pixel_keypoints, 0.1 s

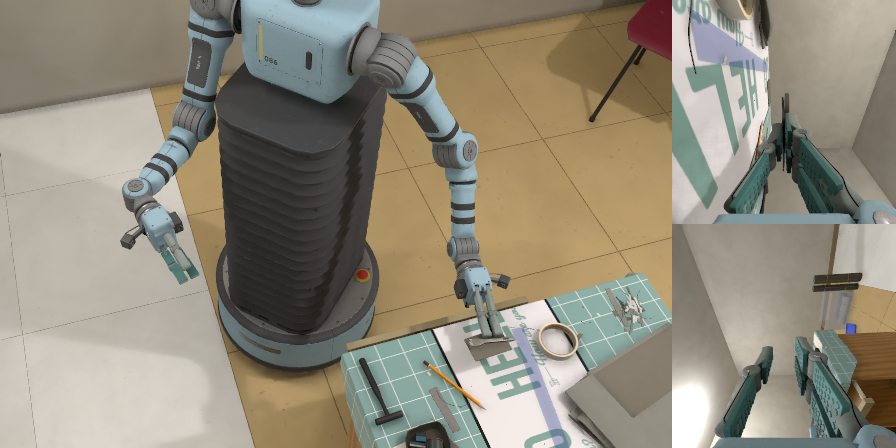R -314 91 1700, 54 67 -51, -1 61 79, 28. L 342 238 1816, 17 78 -60, 9 -62 -78, 2. Camera 1603, 6 -62 -78

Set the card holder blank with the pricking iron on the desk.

R324506500347554500350573500 L642595502661658505660663503
